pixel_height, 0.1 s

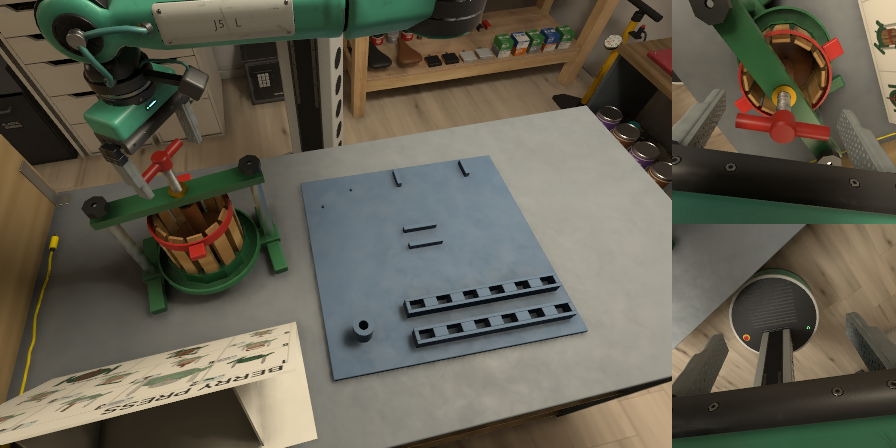R -378 354 666, 0 100 0, -95 0 30, 110. L -244 396 382, 1 100 1, -40 1 -92, 104. Base. Camera 684, -1 83 56, 100 2 0

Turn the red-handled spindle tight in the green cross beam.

R124026330500500500500 L162158289499500500500 B500500500
